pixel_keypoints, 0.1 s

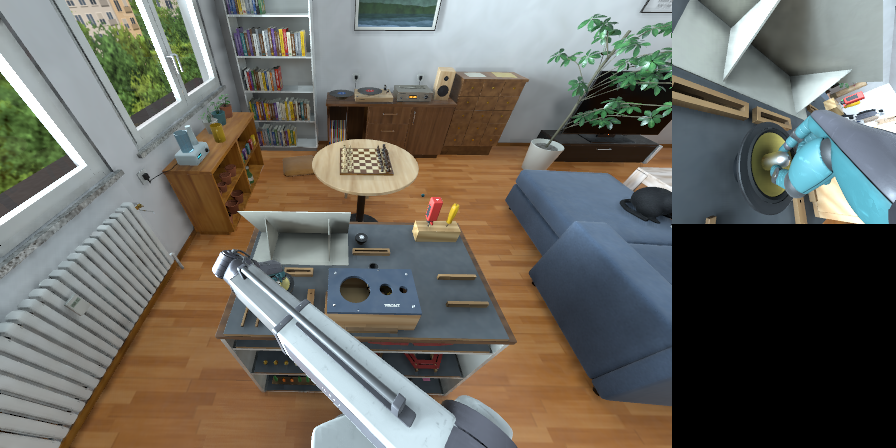R -219 219 912, 21 81 55, 63 -54 56, 2, tips 15 33 121, 16 66 122, 7 35 84, -8 31 76, -18 31 68. Base. Camera 878, 0 -73 -69

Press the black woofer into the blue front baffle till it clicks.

R428551500439588504441585497t504531483i504470488m500498496r500499496l502499496 B500500500
